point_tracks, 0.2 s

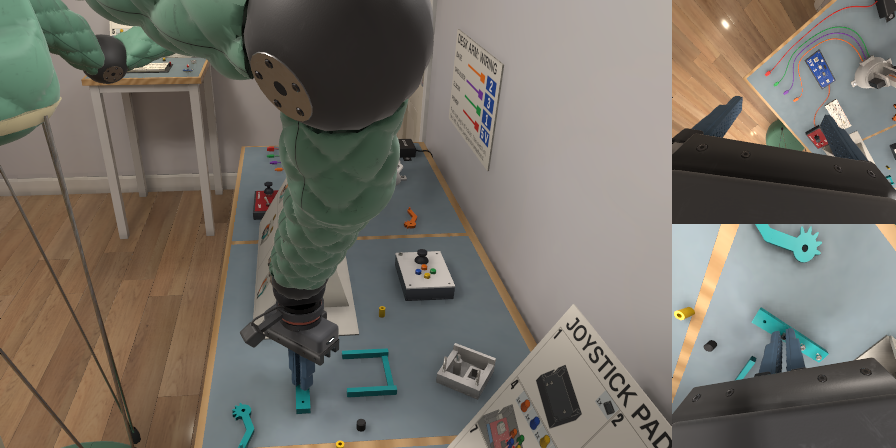R -53 244 939, -1 87 49, -80 -30 53, 7. L -149 -486 1645, 0 86 50, 70 36 -62, 110. Base. Camera 1503, 0 -87 -49
0: (299.6, 317.1, 0.880)
1: (308.0, 381.3, 0.932)
2: (294.7, 373.7, 0.946)
10: (278.9, 1.8, 1.585)
11: (296.7, 51.5, 1.605)
12: (266.3, 43.3, 1.685)
base: (0.000, 0.000, 0.000)

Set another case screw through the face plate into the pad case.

0: (299.7, 307.5, 0.872)
1: (306.4, 371.8, 0.925)
2: (296.6, 366.3, 0.936)
